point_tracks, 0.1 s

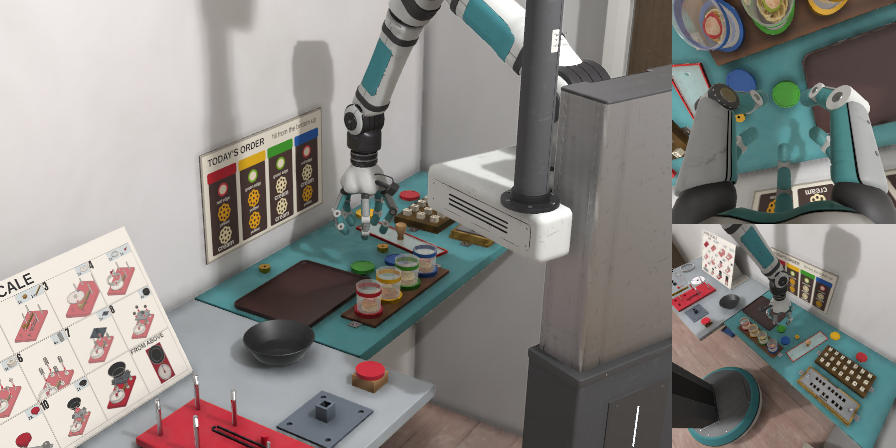R 63 4 2168, 1 92 39, -96 -10 26, 70, tips 0 -43 147, 41 -13 147, 25 35 147, -25 35 147, -41 -13 147. Base. Camera 971, -1 -92 -40
0: (363.0, 174.7, 2.121)
1: (382.4, 227.0, 2.157)
2: (343.6, 222.9, 2.180)
3: (0.000, -0.043, 0.147)
4: (0.041, -0.013, 0.147)
5: (0.025, 0.035, 0.147)
6: (-0.025, 0.035, 0.147)
7: (-0.041, -0.013, 0.147)
base: (0.000, 0.000, 0.000)

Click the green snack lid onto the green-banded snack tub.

0: (363.0, 178.4, 2.125)
1: (382.3, 230.6, 2.160)
2: (343.5, 226.5, 2.183)
